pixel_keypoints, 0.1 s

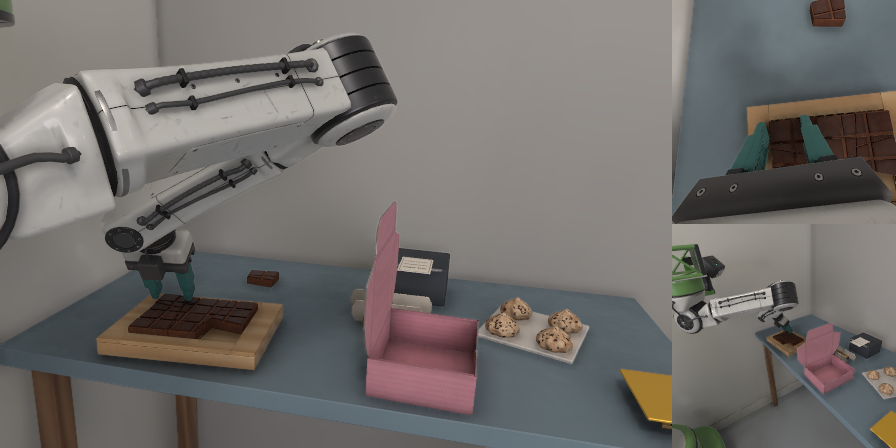R -275 109 885, 0 71 70, 100 5 -5, 46. Camera 402, 3 -97 -26

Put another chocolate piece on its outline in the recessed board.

R320522500314593500360597499
